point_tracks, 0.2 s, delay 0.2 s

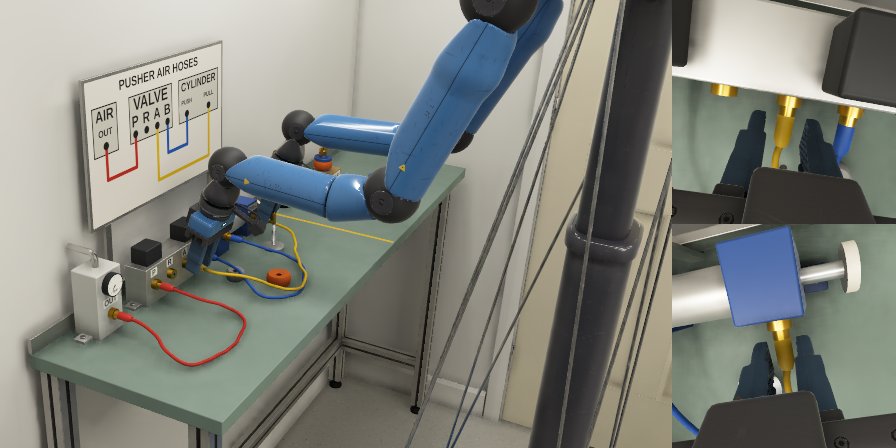R -157 -19 1810, -35 84 42, 40 -27 88, 21. L -269 75 1581, -33 80 50, 41 -35 84, 30. Base. Camera 775, 6 -91 -40
0: (282.5, 168.5, 1.760)
1: (260.5, 217.1, 1.792)
2: (269.3, 212.3, 1.828)
10: (213.5, 211.8, 1.521)
11: (205.0, 256.2, 1.603)
12: (190.7, 266.3, 1.560)
base: (0.000, 0.000, 0.000)

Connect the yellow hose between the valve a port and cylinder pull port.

0: (284.8, 149.2, 1.748)
1: (262.7, 198.5, 1.779)
2: (271.6, 194.2, 1.816)
10: (218.8, 192.5, 1.497)
11: (210.0, 238.6, 1.578)
12: (195.6, 248.4, 1.536)
